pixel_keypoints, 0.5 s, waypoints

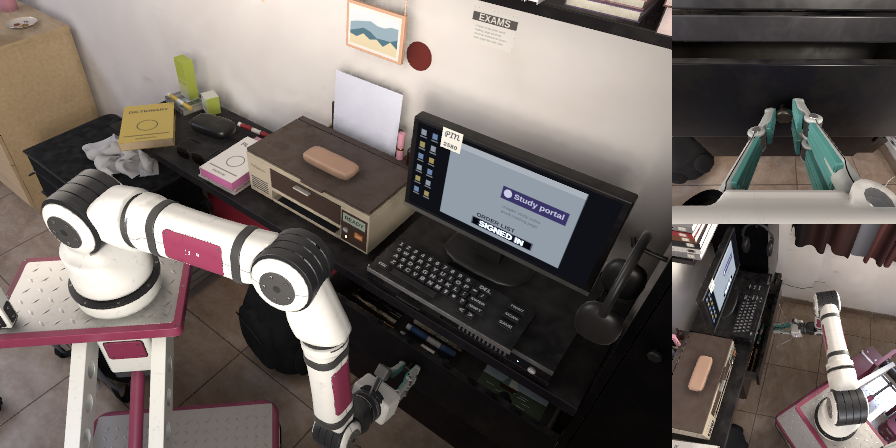R 149 319 1130, 60 -20 77, 76 43 -48, 20. Camera 1675, 1 -74 -67

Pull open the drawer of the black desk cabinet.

R512802455541755454548764463
